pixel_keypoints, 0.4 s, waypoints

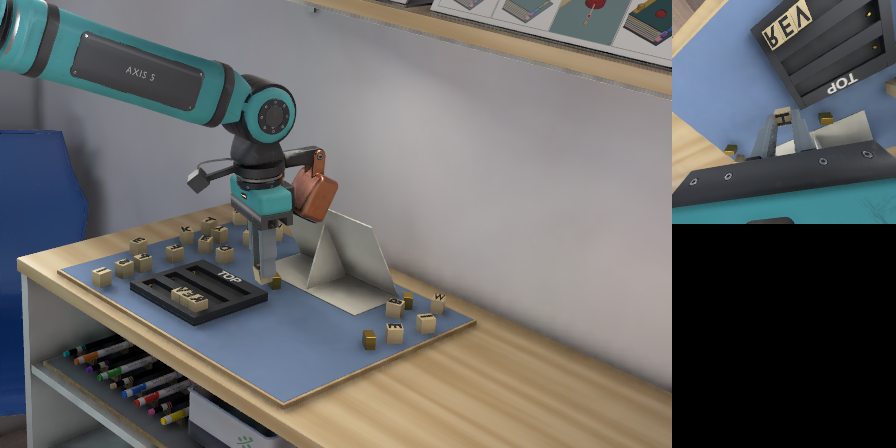R -101 57 1568, 2 94 35, -45 -31 84, 21. Camera 1490, 7 -93 -36

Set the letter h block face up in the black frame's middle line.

R405434502416557508403556490
